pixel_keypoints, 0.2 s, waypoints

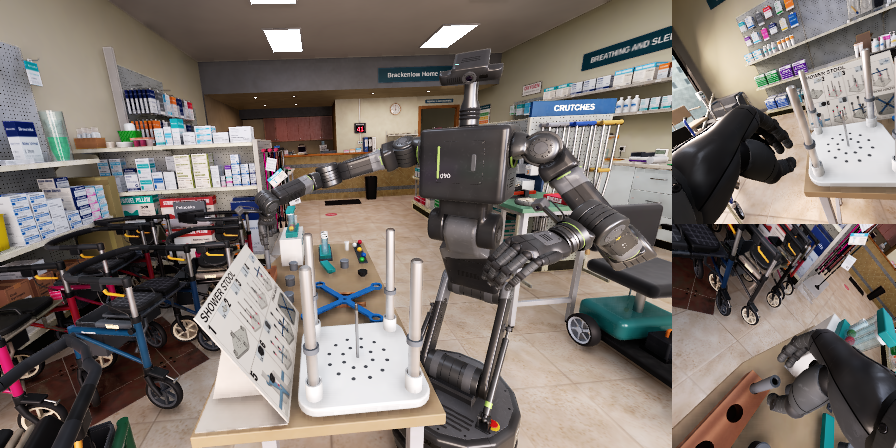R -293 83 1246, 4 96 26, -32 -23 92, 46, tips 15 16 125, 24 77 126, 7 77 125, -10 40 66, -21 39 59. L 324 109 618, -51 78 35, 81 30 51, 11, tips 15 -34 125, 21 -60 125, 4 -60 125, -12 -61 122, -28 -63 110. Base. Camera 552, -4 -96 -26

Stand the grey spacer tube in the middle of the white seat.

R427497508431541513429535503t500506500i500493500m499494501r500500499l499500500 L700511499661580503650575497t500501500i500500500m500500500r500499500l500500500 B500500500
